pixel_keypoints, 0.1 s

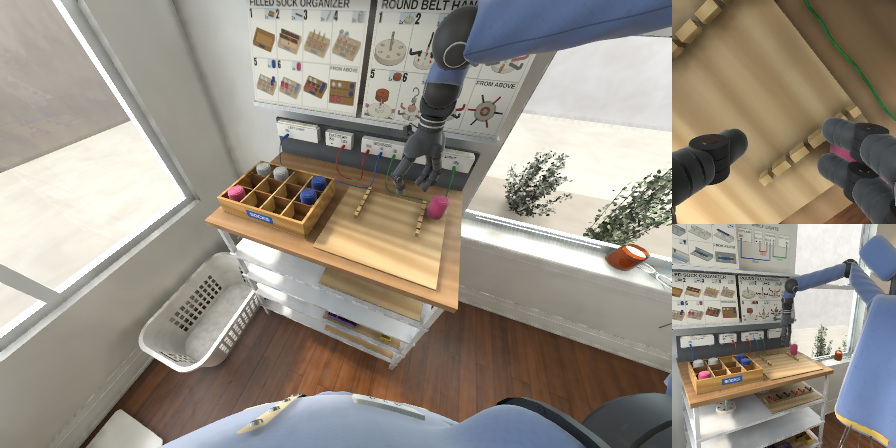R 232 -116 682, 0 68 74, 92 -28 26, 56, tips 0 -40 177, 15 38 178, -15 38 178. Camera 547, 0 -68 -73

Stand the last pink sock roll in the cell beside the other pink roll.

R606390498583447500601439496t500500500i500500500m500500500
